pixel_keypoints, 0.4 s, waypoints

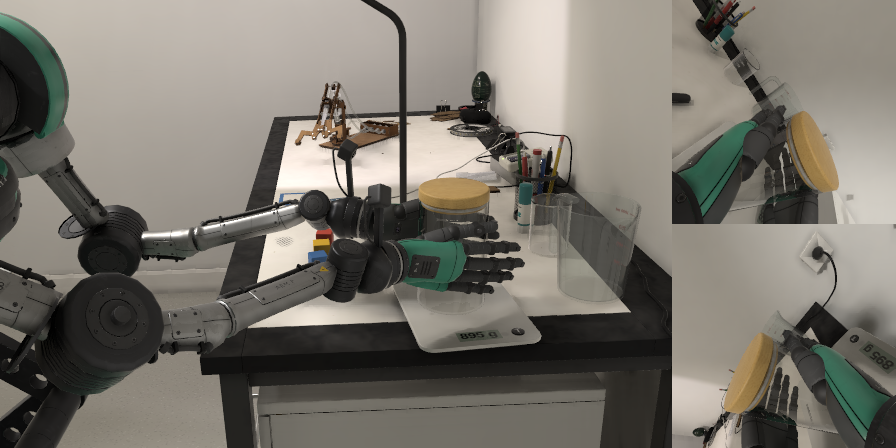R 168 10 1031, 30 -34 89, 94 29 -20, 29, tips 57 103 74, 27 141 100, 5 153 102, -17 145 98, -40 125 83. L 174 13 1005, 61 26 -75, -78 2 -62, 29, tips 58 -103 74, 27 -143 97, 4 -151 105, -18 -145 97, -38 -121 86. Camera 503, -4 -94 -35

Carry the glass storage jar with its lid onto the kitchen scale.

R600552500595498500630514500t497500502i500502497r500499500l499497503 L564479499608510497633509500t501501501i500500500m500497495r500501500l498498499
